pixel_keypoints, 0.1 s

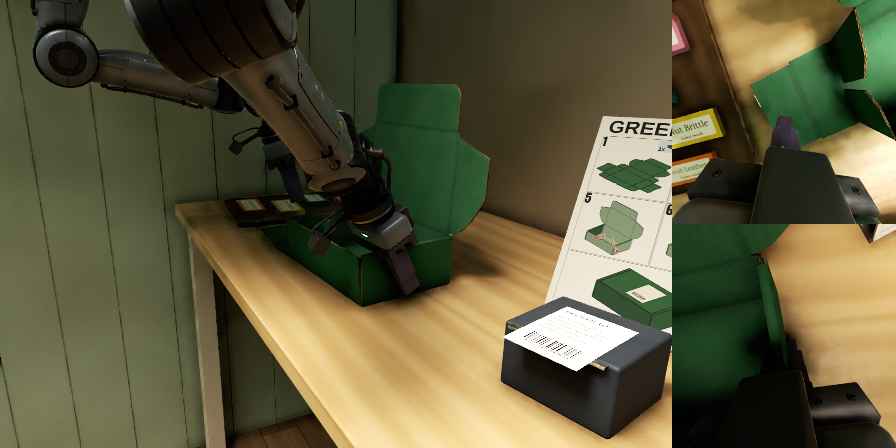R 103 86 778, 40 79 46, 49 24 -84, 13. L -83 -60 1078, 28 92 29, -11 33 -94, 0. Base. Camera 322, 0 -96 -28

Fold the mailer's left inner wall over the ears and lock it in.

R538492500562581496572590503 L436381512456462513456457518 B500500500
